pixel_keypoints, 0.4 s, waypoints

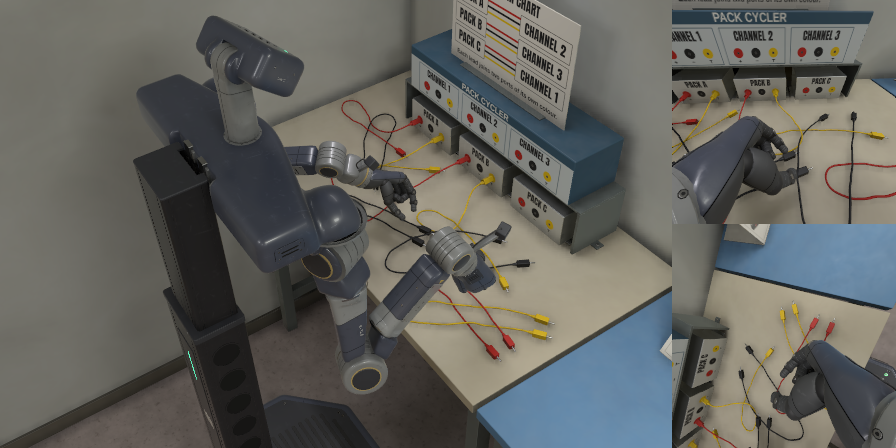R 299 71 1698, 9 -31 95, 52 83 22, 13, tips 16 27 124, 15 67 125, 7 43 74, -10 40 66, -22 39 59. L 172 -32 1948, 46 85 24, -70 52 -49, 13, tips 15 -27 124, 15 -67 125, 7 -44 74, -10 -41 66, -21 -40 59. Base. Camera 2266, -6 -72 -69

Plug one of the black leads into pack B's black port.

R644580500637541500642556500t501501500i500501500m500500499r500500500l500500499 L546417498563486497573476497t500499500i500500500m500500500r500500500l500500500 B500500500
